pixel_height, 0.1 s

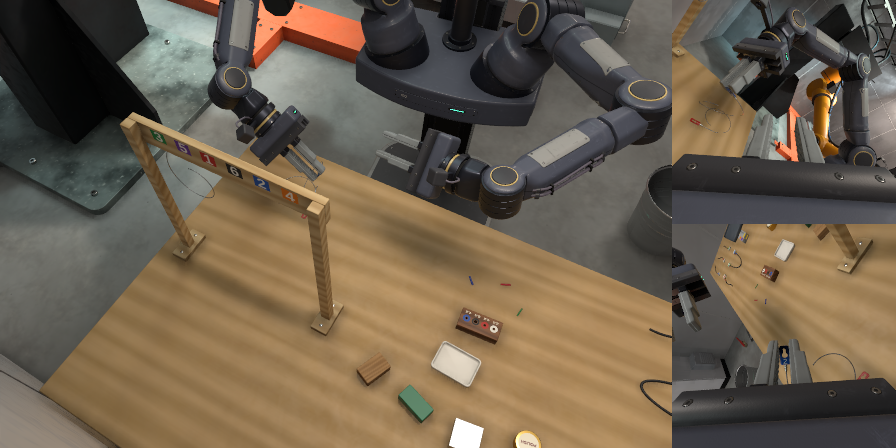R -66 792 650, 68 59 -44, -72 64 -26, 11. L 70 717 645, -79 14 60, 35 -71 62, 25. Camera 979, -3 83 55, 100 3 0

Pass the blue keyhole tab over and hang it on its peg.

R326160212490493486489 L383143262
